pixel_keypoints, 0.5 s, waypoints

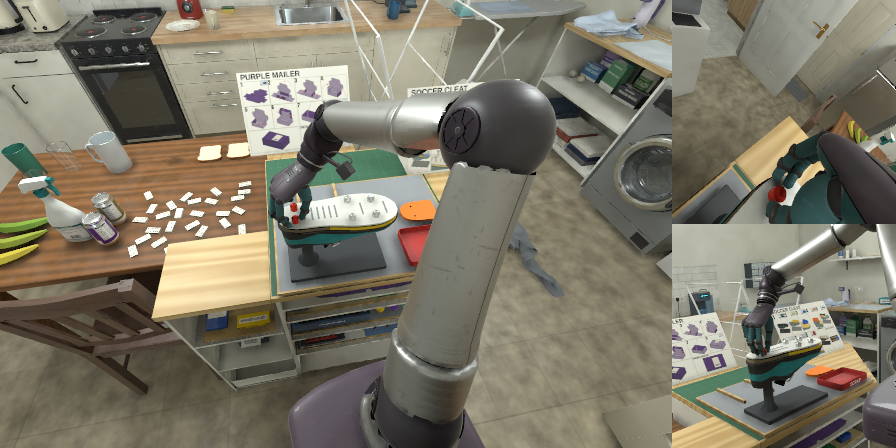R -96 -15 703, 0 65 76, -89 34 -29, 21, tips 16 28 125, 24 64 125, 6 64 125, -10 41 62, -22 40 57. Base. Camera 754, 0 -65 -76

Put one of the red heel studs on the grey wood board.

R452430502464494483453484520t501500500i499501500m500500500r500500501l500500502 B500500500
